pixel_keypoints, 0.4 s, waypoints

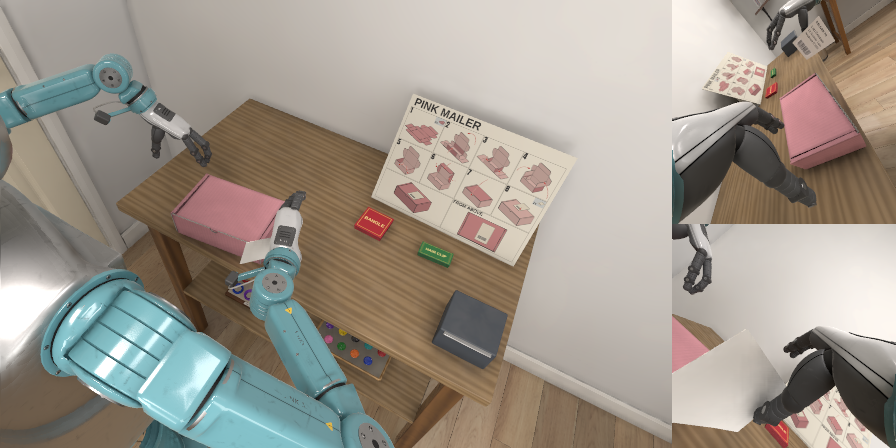R -93 -1 870, 6 -8 99, 18 -98 -9, 96, tips 16 -7 123, 21 104 125, 4 106 126. L -373 -159 979, -8 64 76, -99 -14 1, 96, tips 15 12 123, 21 -104 125, 4 -106 125. Base. Camera 841, 8 -64 -76

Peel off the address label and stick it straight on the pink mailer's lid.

R445505500t501500500i500502499m500499500 Lt500500500i500498500m500500500 B500500500
